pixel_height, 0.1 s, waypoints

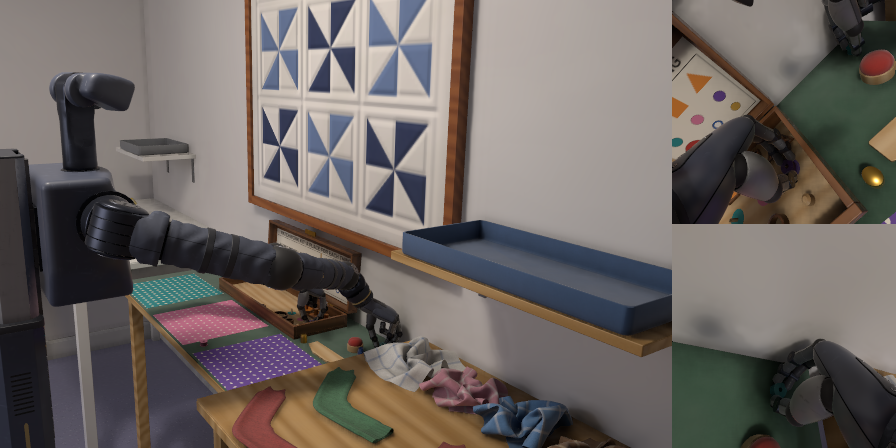R 131 690 1575, 1 100 0, 99 -1 14, 13, tips 15 33 124, 24 60 125, 6 61 125, -10 43 56, -22 42 51. L -60 681 1705, 0 100 0, -92 0 -38, 12, tips 15 -33 124, 24 -59 125, 6 -61 125, -10 -42 56, -22 -42 51. Base. Camera 705, 0 23 97, 100 -1 0

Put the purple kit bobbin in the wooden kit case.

R381342016500500500488t502510497i499496499m500495498r500500500l501500500 L311319025500500500488t501497499i499502499m500502499r501501501l501501501 B500500500
